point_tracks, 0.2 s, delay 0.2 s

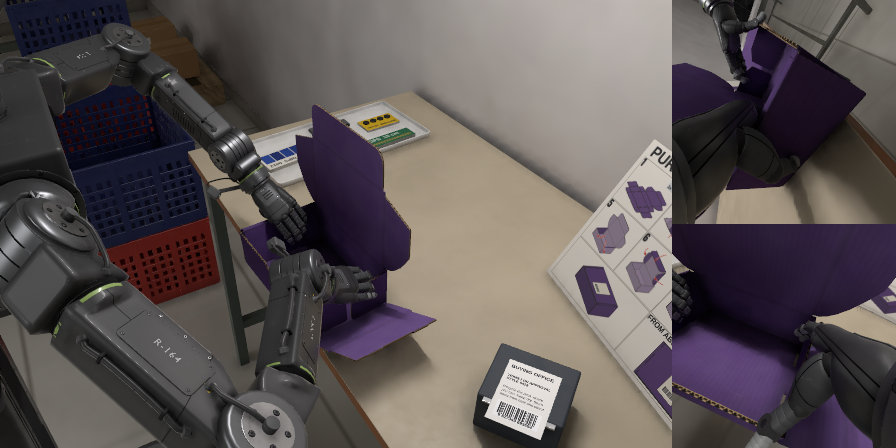R -17 123 1065, -25 49 83, 86 -29 43, 81, tips 15 -32 88, 18 110 90, 6 110 91, -11 111 87, -26 105 71. L -96 22 1254, 37 65 66, -53 -43 72, 20, tips 13 -26 103, 18 -59 105, 3 -58 106, -11 -57 102, -24 -55 92. Base. Camera 802, -3 -80 -60
0: (343.3, 264.1, 0.965)
1: (299.3, 305.3, 1.043)
2: (350.1, 285.0, 1.086)
3: (0.015, -0.032, 0.088)
4: (0.018, 0.110, 0.090)
5: (0.006, 0.110, 0.091)
6: (-0.011, 0.111, 0.087)
7: (-0.026, 0.105, 0.071)
10: (260.6, 193.4, 1.174)
11: (282.7, 229.8, 1.269)
12: (292.2, 238.7, 1.239)
13: (0.013, -0.026, 0.103)
14: (0.018, -0.059, 0.105)
15: (0.003, -0.058, 0.106)
16: (-0.011, -0.057, 0.102)
17: (-0.024, -0.055, 0.092)
base: (0.000, 0.000, 0.000)

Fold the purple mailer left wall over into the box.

0: (344.2, 273.0, 0.971)
1: (299.9, 312.4, 1.050)
2: (350.2, 291.8, 1.093)
3: (-0.001, -0.023, 0.092)
5: (-0.017, 0.110, 0.088)
6: (0.008, 0.092, 0.094)
7: (-0.026, 0.105, 0.070)
10: (279.9, 187.3, 1.189)
11: (284.8, 231.1, 1.276)
12: (294.6, 240.7, 1.248)
13: (0.013, -0.025, 0.104)
14: (0.017, -0.059, 0.104)
15: (0.003, -0.057, 0.105)
17: (-0.023, -0.056, 0.091)
